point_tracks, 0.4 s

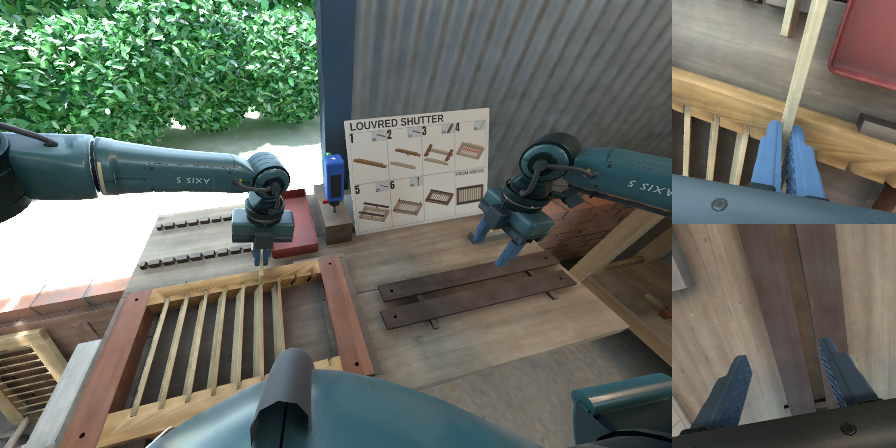R 324 52 514, 0 73 68, 23 66 -72, 60. L -162 76 533, -23 75 61, 94 2 33, 6. Base. Head -9 43. Camera 494, 0 -73 -68
0: (518.6, 202.2, 0.432)
1: (477.2, 234.4, 0.542)
2: (503.1, 262.3, 0.485)
10: (263.4, 215.5, 0.460)
11: (266.6, 257.9, 0.538)
12: (254.1, 258.2, 0.529)
base: (0.000, 0.000, 0.000)
head: (-0.152, 0.751)

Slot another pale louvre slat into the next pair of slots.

0: (518.5, 202.3, 0.433)
1: (477.2, 234.4, 0.542)
2: (503.0, 262.3, 0.485)
10: (318.9, 254.7, 0.400)
11: (298.0, 298.3, 0.465)
12: (287.9, 297.7, 0.456)
